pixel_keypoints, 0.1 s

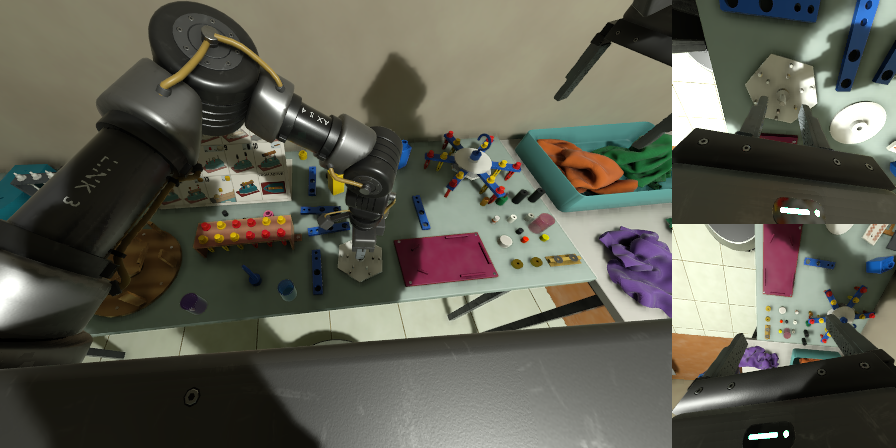R 375 -156 344, 0 53 85, -43 -76 48, 110. L 59 54 617, 0 54 84, 4 -84 54, 44. Base. Camera 1448, 0 -54 -84

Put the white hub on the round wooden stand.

R867166499 L530497514525519512525551513 B500500500
